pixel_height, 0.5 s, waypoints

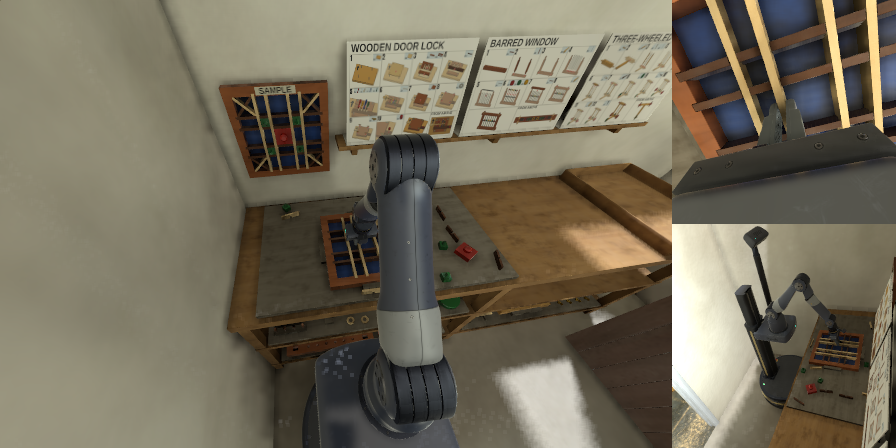R 89 714 548, -1 97 23, 99 -2 16, 9. Base. Head -8 48. Camera 769, 0 74 67, 100 0 0

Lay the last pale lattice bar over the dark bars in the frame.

R357242046499500500511 B500500500
